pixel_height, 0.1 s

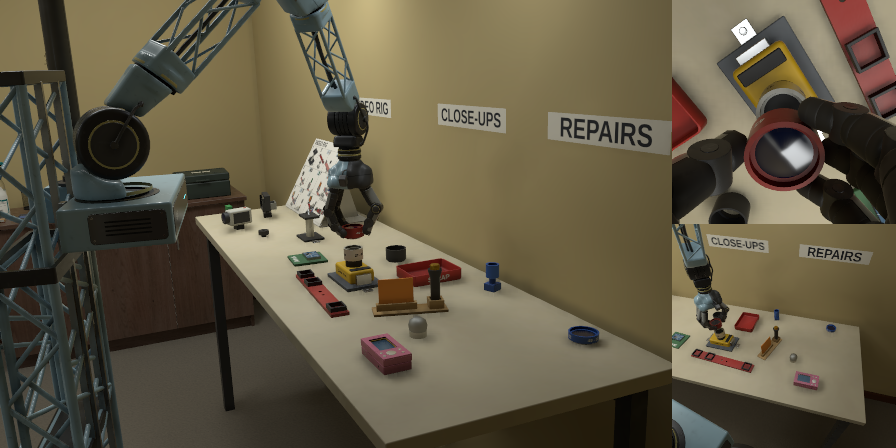R 20 420 1707, -1 100 -1, -96 0 27, 50, tips 0 -37 175, 30 18 178, 0 36 178, -30 20 178. Base. Camera 564, -1 23 97, 100 6 0

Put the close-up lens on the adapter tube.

R351226142501485500485t500520495i500491497m500487497r500489496 B500500500
